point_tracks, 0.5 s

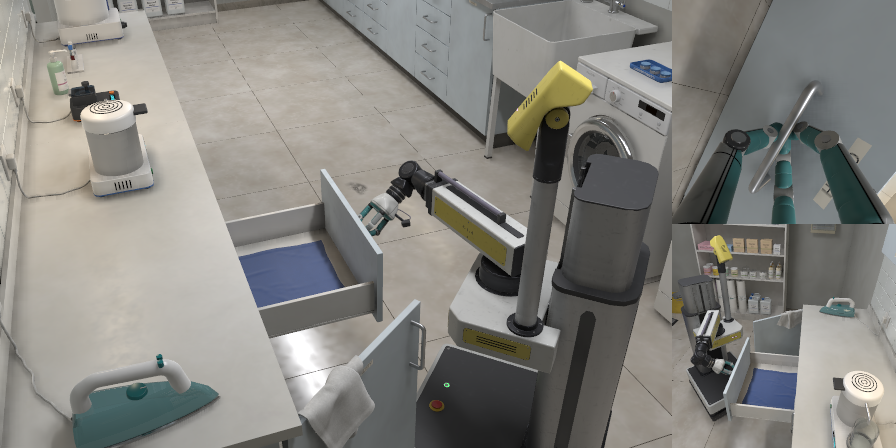R 77 32 2182, -66 75 -5, -59 -56 -58, 0, tips 0 -8 146, 5 3 145, -5 2 145. Camera 1963, -3 -84 -55
0: (385.2, 204.3, 2.188)
1: (361.7, 235.0, 2.188)
2: (358.0, 231.5, 2.176)
3: (0.000, -0.008, 0.146)
4: (0.005, 0.003, 0.145)
5: (-0.005, 0.002, 0.145)

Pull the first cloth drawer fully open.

0: (387.5, 203.4, 2.191)
1: (364.0, 234.1, 2.191)
2: (360.3, 230.5, 2.179)
3: (0.000, -0.017, 0.145)
4: (0.013, 0.008, 0.144)
5: (-0.013, 0.008, 0.144)
